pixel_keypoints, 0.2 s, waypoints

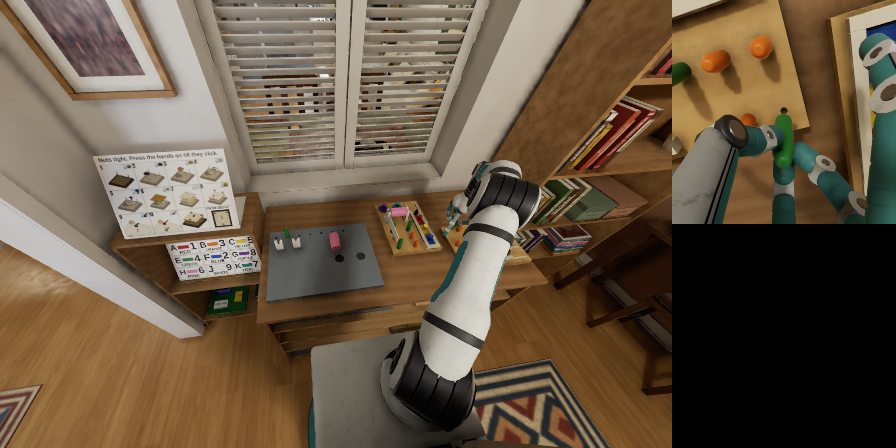R 516 -14 967, -2 64 76, -48 -68 56, 10, tips 0 -14 145, 89 -29 145, 8 10 146, -8 10 146, -89 -29 145. Base. Head -8 48. Camera 809, 2 -66 -75

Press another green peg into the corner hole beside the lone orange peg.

R629466505621500500613489510t500536468i501500500m479472472r519470471l500500500 B500500500
